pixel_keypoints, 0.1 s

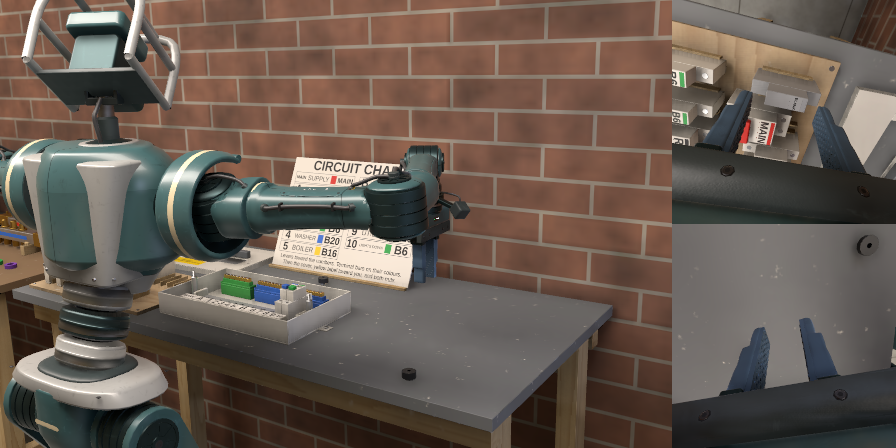R 166 92 1451, 3 97 23, -58 20 -79, 30. L -640 12 2069, 2 97 22, 58 -19 79, 58. Base. Camera 569, -3 -97 -23

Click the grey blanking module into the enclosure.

L257445502
